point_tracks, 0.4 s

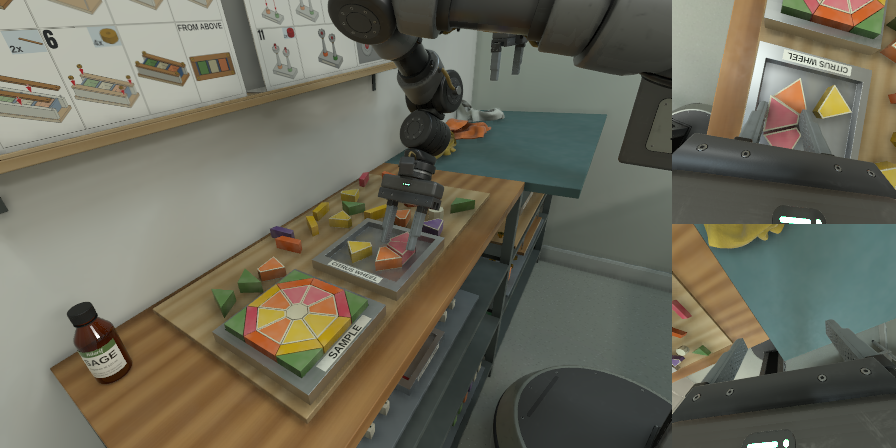R 496 -442 1026, 10 88 47, 77 -37 52, 110. L 120 32 677, -23 97 6, -78 -23 58, 44. Base. Camera 420, -10 -88 -47
0: (510.3, 25.3, 0.969)
1: (492.6, 75.4, 0.992)
2: (515.7, 69.1, 1.060)
10: (412.7, 178.8, 0.669)
11: (383.0, 235.5, 0.696)
12: (412.5, 243.9, 0.658)
base: (0.000, 0.000, 0.000)

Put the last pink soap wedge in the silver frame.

0: (510.3, 25.4, 0.970)
1: (492.6, 75.4, 0.992)
2: (515.7, 69.1, 1.060)
10: (413.0, 179.0, 0.670)
11: (380.0, 234.7, 0.700)
12: (416.5, 245.1, 0.654)
